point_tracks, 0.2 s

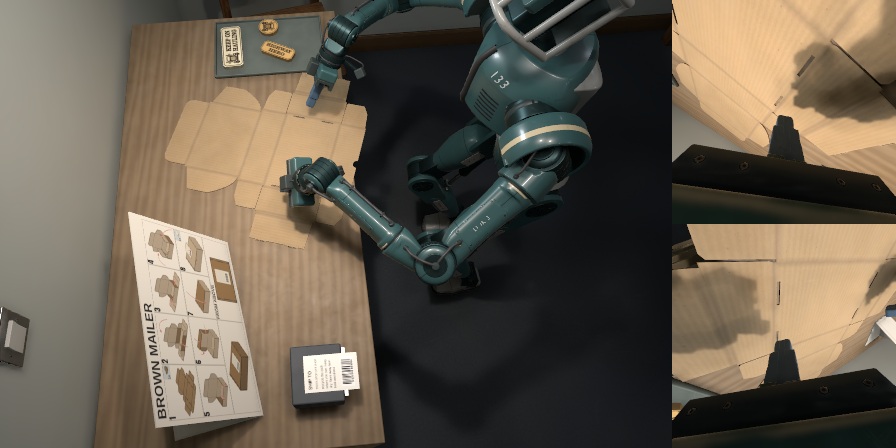R -67 -328 1425, -41 69 60, 7 68 -73, 0. L -126 -90 1316, -46 7 89, 7 100 -4, 0. Base. Camera 2083, 0 -41 -91
0: (327.8, 61.8, 1.353)
1: (309.9, 98.9, 1.432)
2: (310.2, 102.7, 1.418)
10: (303.7, 180.2, 1.209)
11: (284.3, 190.9, 1.315)
12: (283.8, 182.8, 1.316)
base: (0.000, 0.000, 0.000)

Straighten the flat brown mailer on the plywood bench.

0: (325.6, 63.3, 1.360)
1: (307.8, 100.1, 1.439)
2: (308.0, 103.9, 1.425)
10: (301.1, 181.0, 1.216)
11: (281.7, 191.5, 1.321)
12: (281.2, 183.5, 1.322)
